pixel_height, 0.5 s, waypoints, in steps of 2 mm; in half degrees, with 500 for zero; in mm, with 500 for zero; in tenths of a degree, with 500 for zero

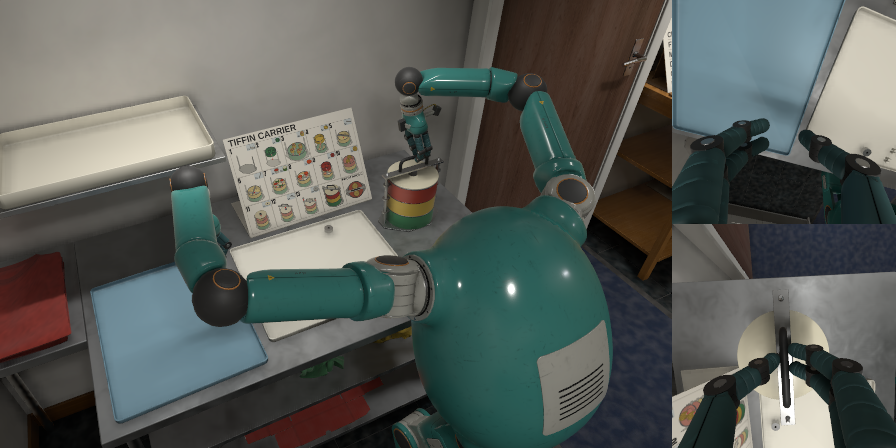R 229 816 1268, 20 98 6, 42 -3 -91, 8, tips 0 -13 146, 12 12 146, -12 13 147. L -298 838 837, 0 100 0, 77 0 64, 31, tips 0 25 145, 12 -24 146, -12 -24 147. Base. Camera 1844, -1 65 76, 100 1 0

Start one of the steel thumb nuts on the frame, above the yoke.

R417153514500500500512t500493500i500506500m500506500 L208266503500500500501t500500500i500500500m500500500
